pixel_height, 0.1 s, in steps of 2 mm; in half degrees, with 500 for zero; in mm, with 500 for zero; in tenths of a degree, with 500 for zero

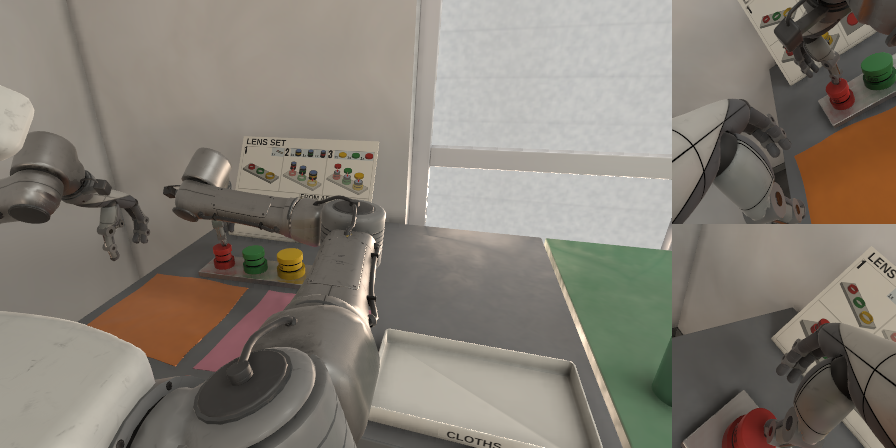R -287 396 870, -1 100 9, -7 -9 99, 53, tips 13 16 133, 26 86 136, 7 86 135, -11 44 71. L -440 346 714, 0 100 0, -15 0 -99, 60, tips 12 -13 134, 26 -89 136, 7 -89 135, -11 -43 71. Base. Camera 1338, -1 40 92, 100 2 0

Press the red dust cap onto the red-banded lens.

R225236466502501500501t500500501i500500500m500500500r500500499 L128244496500500500501t499500500i500500500m500500500r500500500 B500500500
